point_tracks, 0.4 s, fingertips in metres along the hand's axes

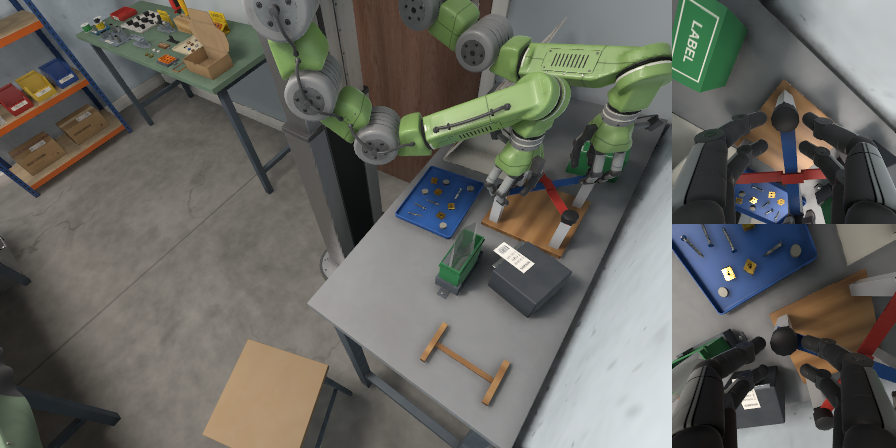R 409 -77 831, 17 60 78, 88 -45 15, 39, tips 18 -27 147, 18 27 147, -18 26 146, -18 -26 147. L 592 -126 827, 17 59 79, -4 81 -59, 39, tips 19 28 147, 18 -27 147, -18 -27 147, -18 26 146. Base. Camera 817, -18 -60 -78
0: (520.5, 152.0, 0.737)
1: (498.1, 195.9, 0.827)
2: (518.3, 185.1, 0.835)
3 thumb: (0.018, -0.027, 0.147)
4 index: (0.018, 0.027, 0.147)
5 middle: (-0.018, 0.026, 0.146)
6 ring: (-0.018, -0.026, 0.147)
10: (609.9, 128.5, 0.732)
11: (592.3, 178.5, 0.809)
12: (582.6, 160.7, 0.844)
13 thumb: (0.019, 0.028, 0.147)
14 index: (0.018, -0.027, 0.147)
15 middle: (-0.018, -0.027, 0.147)
16 ring: (-0.018, 0.026, 0.146)
base: (0.000, 0.000, 0.000)

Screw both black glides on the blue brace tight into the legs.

0: (523.1, 146.9, 0.744)
1: (512.9, 194.8, 0.821)
2: (508.8, 176.6, 0.855)
3 thumb: (0.018, -0.028, 0.147)
5 middle: (-0.018, 0.027, 0.146)
6 ring: (-0.018, -0.027, 0.146)
10: (617.0, 132.4, 0.722)
11: (608.2, 177.5, 0.803)
12: (579.7, 169.5, 0.830)
13 thumb: (0.019, 0.027, 0.147)
16 ring: (-0.018, 0.027, 0.147)
